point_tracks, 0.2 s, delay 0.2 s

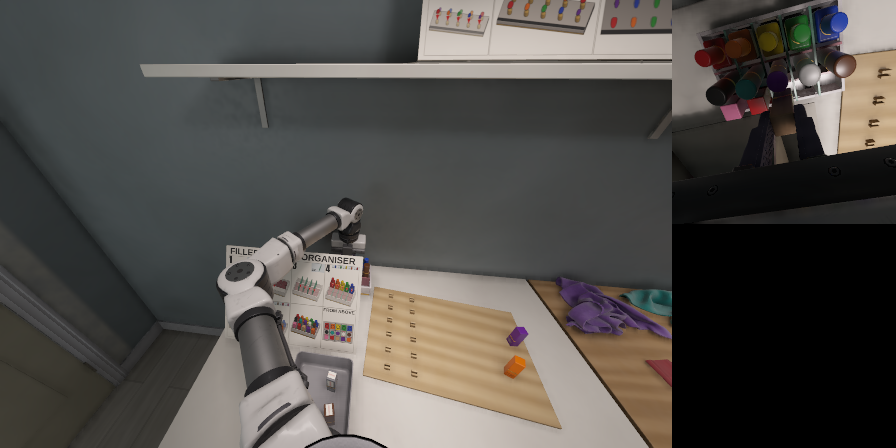R 42 143 804, 0 83 56, 99 7 -11, 22. Base. Camera 714, 0 -82 -57
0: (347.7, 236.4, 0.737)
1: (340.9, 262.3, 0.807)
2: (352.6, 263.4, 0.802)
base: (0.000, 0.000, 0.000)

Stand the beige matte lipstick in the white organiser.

0: (347.4, 245.2, 0.757)
1: (343.8, 269.8, 0.827)
2: (349.3, 270.4, 0.824)
